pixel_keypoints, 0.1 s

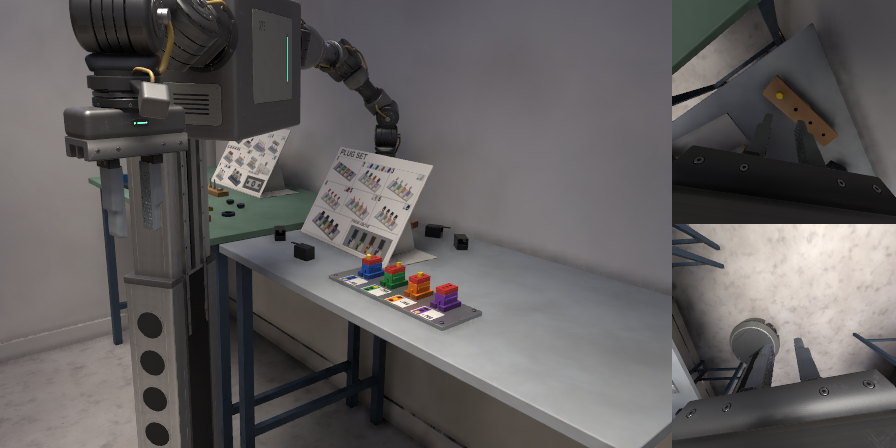R -215 -2 611, -2 96 27, -65 19 -73, 28. L 160 -91 1945, -3 97 26, 100 5 -9, 32. Base. Camera 503, 2 -97 -26

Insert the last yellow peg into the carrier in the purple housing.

R291325499 L543413513549465513534464513 B500500500
